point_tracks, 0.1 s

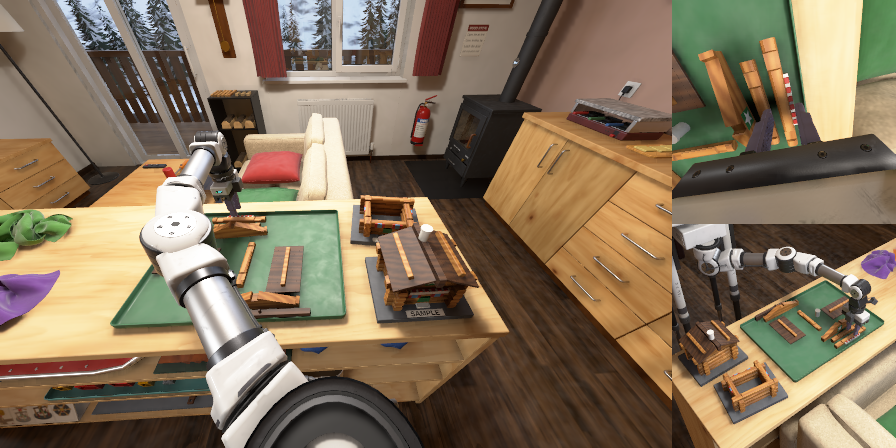R -339 -50 756, 0 75 67, -5 -67 74, 31. Base. Camera 529, 0 -74 -67
0: (222.8, 176.8, 0.676)
1: (232.3, 212.9, 0.737)
2: (236.5, 203.6, 0.775)
base: (0.000, 0.000, 0.000)

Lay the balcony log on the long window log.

0: (224.7, 179.7, 0.684)
1: (234.0, 215.2, 0.746)
2: (238.0, 205.9, 0.783)
